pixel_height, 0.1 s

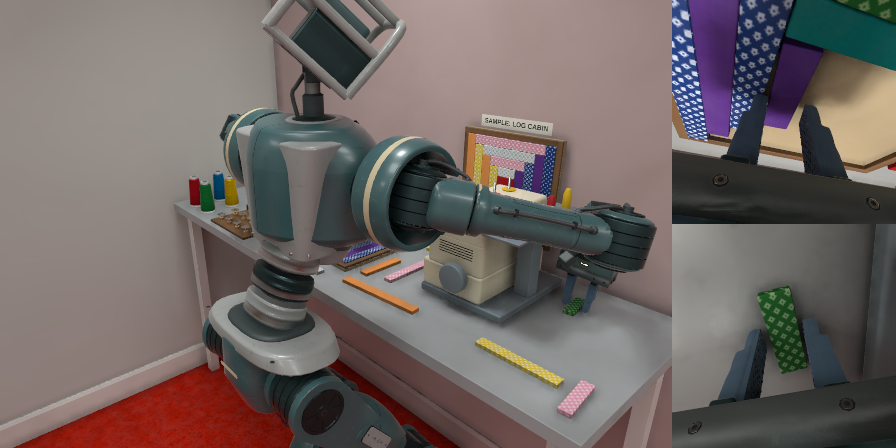R 518 592 1001, -7 99 8, -70 -10 71, 32. L 54 574 1378, 33 89 32, -68 -1 73, 29. Base. Camera 610, -1 36 93, 100 3 0

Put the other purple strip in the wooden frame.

R576301017500500500468 L360234036499500500530 B500500500
